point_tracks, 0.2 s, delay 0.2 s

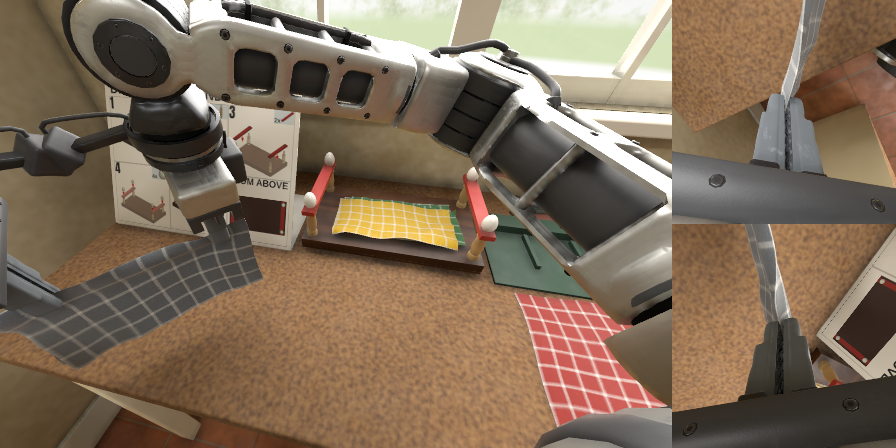R -148 8 329, -12 61 78, -56 -69 46, 2. L -288 73 257, -12 61 78, 56 69 -45, 2. Base. Head -18 42. Camera 406, 0 -74 -67
0: (185.2, 149.5, 0.235)
1: (219.8, 235.5, 0.324)
2: (213.4, 222.9, 0.334)
10: (-108.1, 223.0, 0.162)
11: (40.3, 307.6, 0.251)
12: (39.2, 288.8, 0.262)
base: (0.000, 0.000, 0.000)
head: (-0.315, 0.734)

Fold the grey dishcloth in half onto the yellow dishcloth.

0: (185.5, 149.8, 0.236)
1: (220.7, 236.5, 0.324)
2: (213.5, 222.3, 0.335)
10: (-108.2, 224.5, 0.162)
11: (40.7, 310.0, 0.250)
12: (39.4, 289.2, 0.261)
